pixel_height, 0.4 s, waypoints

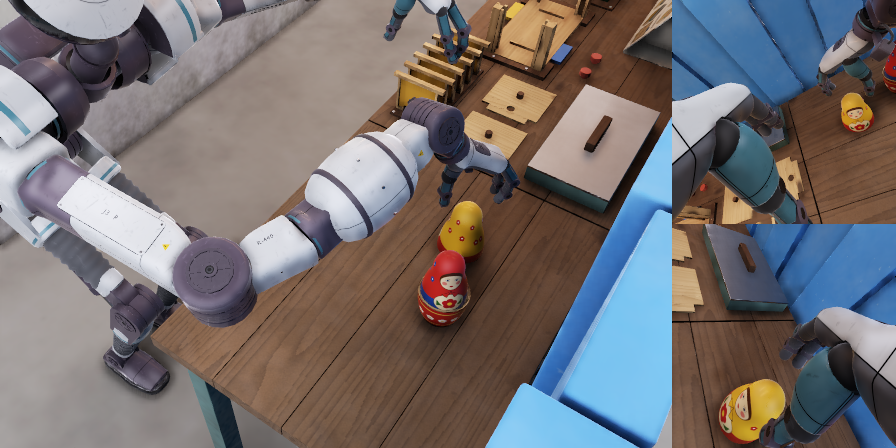R 274 973 893, 0 100 0, 98 0 19, 88, tips 21 4 154, 34 112 155, 9 111 155. L 177 794 1145, 0 100 0, -88 0 48, 119, tips 21 13 152, 30 -130 154, 6 -130 154. Camera 1135, 0 77 64, 100 0 0

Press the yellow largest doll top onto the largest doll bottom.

R469203135500500500494t500504500i500496500m500495500
